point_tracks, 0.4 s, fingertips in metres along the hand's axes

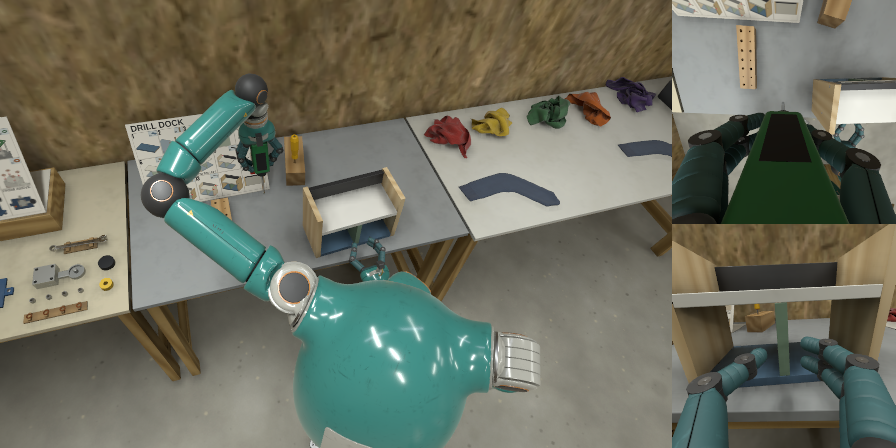R 88 69 1395, -30 -80 51, 95 -21 23, 36, tips 0 -27 145, 12 26 146, -12 26 146. L -202 -163 1153, -6 58 81, 96 -20 21, 35, tips 0 25 145, 12 -27 146, -12 -26 146. Base. Camera 1235, 7 -58 -81
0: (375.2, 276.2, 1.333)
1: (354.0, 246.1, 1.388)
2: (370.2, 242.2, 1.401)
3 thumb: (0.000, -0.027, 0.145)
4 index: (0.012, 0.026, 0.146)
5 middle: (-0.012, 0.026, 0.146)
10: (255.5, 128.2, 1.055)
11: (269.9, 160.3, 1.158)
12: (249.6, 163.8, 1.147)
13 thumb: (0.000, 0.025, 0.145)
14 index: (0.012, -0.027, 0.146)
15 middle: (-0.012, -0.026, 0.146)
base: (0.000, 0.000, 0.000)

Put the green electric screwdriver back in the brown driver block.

0: (407.0, 276.9, 1.312)
1: (384.2, 246.2, 1.367)
2: (400.4, 242.2, 1.379)
3 thumb: (0.000, -0.028, 0.145)
10: (255.4, 127.6, 1.053)
11: (267.0, 160.3, 1.155)
12: (252.2, 162.8, 1.147)
13 thumb: (0.000, -0.018, 0.118)
14 index: (0.012, 0.010, 0.130)
15 middle: (-0.012, 0.010, 0.130)
